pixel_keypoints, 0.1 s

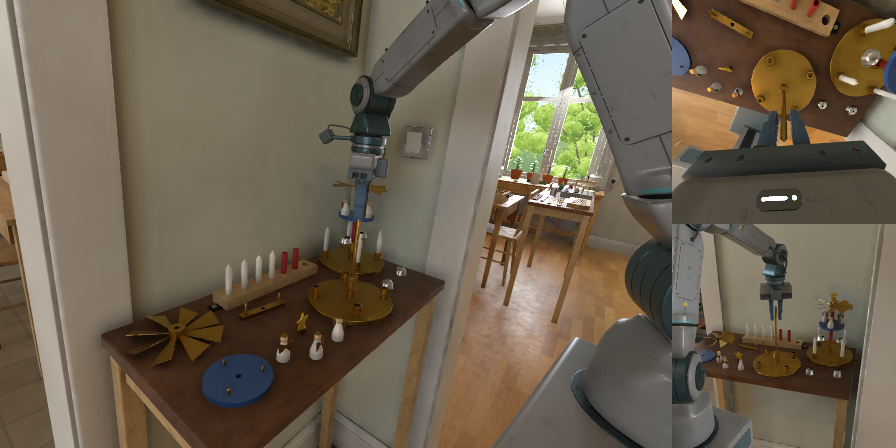R 50 -25 691, -9 96 27, 24 -24 94, 17. Base. Camera 369, 9 -96 -27

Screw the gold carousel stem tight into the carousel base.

R530393500526484500520477499
